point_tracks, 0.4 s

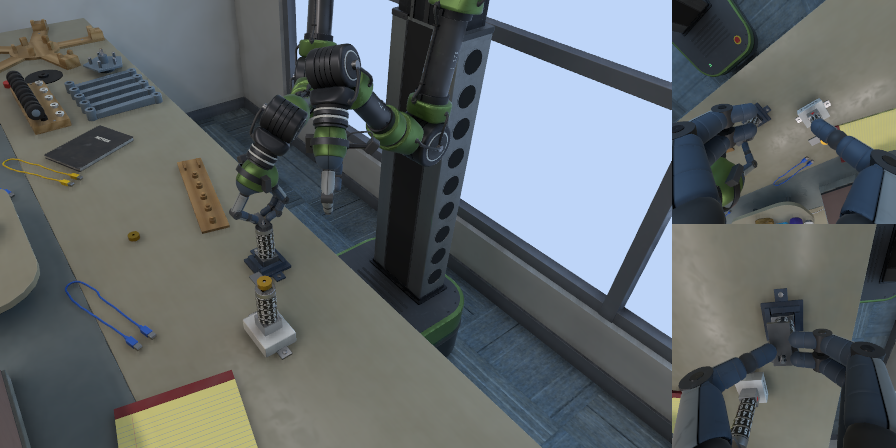R -163 -8 1162, -1 78 63, 80 -37 47, 12, tips 0 -16 129, 12 13 130, -12 13 130. L -12 -46 987, -1 77 63, -6 63 -77, 55, tips 0 37 134, 12 -35 135, -12 -36 135. Base. Camera 848, 1 -78 -63
0: (255.9, 173.5, 1.086)
1: (253.9, 222.1, 1.154)
2: (266.8, 216.7, 1.169)
3: (0.000, -0.016, 0.129)
4: (0.012, 0.013, 0.130)
5: (-0.012, 0.013, 0.130)
10: (329.1, 141.8, 0.912)
11: (327.3, 210.6, 0.959)
12: (330.0, 186.6, 1.016)
13: (0.000, 0.037, 0.134)
14: (0.012, -0.035, 0.135)
15: (-0.012, -0.036, 0.135)
base: (0.000, 0.000, 0.000)

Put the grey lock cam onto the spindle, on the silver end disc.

0: (255.9, 175.1, 1.088)
1: (256.5, 222.4, 1.159)
2: (264.4, 219.0, 1.169)
3: (0.000, -0.012, 0.127)
4: (0.012, 0.011, 0.130)
5: (-0.012, 0.011, 0.129)
10: (329.1, 141.9, 0.912)
11: (327.3, 210.7, 0.958)
12: (330.1, 186.6, 1.017)
